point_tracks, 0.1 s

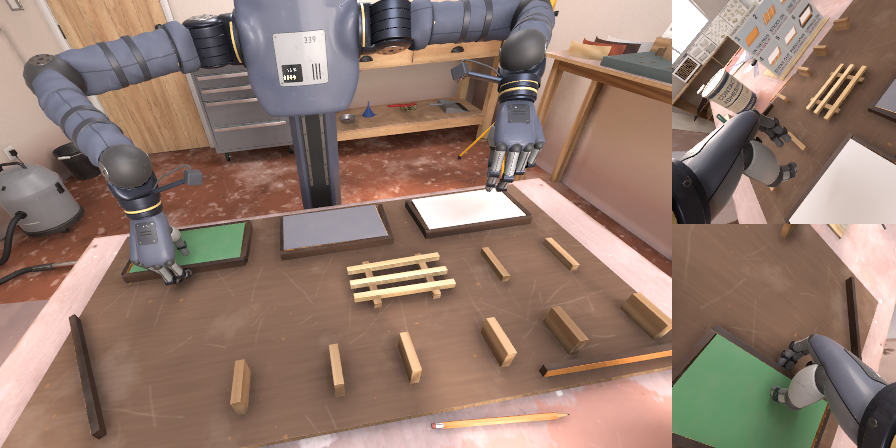R -321 80 643, 0 44 90, 15 89 -44, 32, tips 15 24 125, 24 71 125, 7 71 126, -10 40 66, -21 39 59. L 301 -87 585, 6 78 63, 23 -62 75, 31, tips 15 -24 124, 24 -70 125, 6 -70 125, -10 -40 66, -21 -39 60. Base. Camera 482, -6 -78 -63
0: (151.8, 238.3, 0.535)
1: (183.3, 249.4, 0.654)
2: (181.6, 272.7, 0.632)
3: (0.015, 0.024, 0.125)
4: (0.024, 0.071, 0.125)
5: (0.007, 0.071, 0.126)
6: (-0.010, 0.040, 0.066)
7: (-0.021, 0.039, 0.059)
10: (511.3, 114.9, 0.510)
11: (490.3, 171.0, 0.604)
12: (494.4, 184.6, 0.565)
13: (0.015, -0.024, 0.124)
14: (0.024, -0.070, 0.125)
15: (0.006, -0.070, 0.125)
16: (-0.010, -0.040, 0.066)
17: (-0.021, -0.039, 0.060)
base: (0.000, 0.000, 0.000)

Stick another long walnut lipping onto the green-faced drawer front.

0: (149.0, 239.9, 0.526)
1: (181.6, 251.1, 0.645)
2: (179.8, 274.0, 0.623)
4: (0.023, 0.070, 0.126)
5: (0.006, 0.069, 0.125)
10: (523.6, 122.1, 0.493)
11: (499.5, 178.9, 0.587)
12: (505.6, 193.4, 0.548)
13: (0.015, -0.024, 0.125)
base: (0.000, 0.000, -0.001)
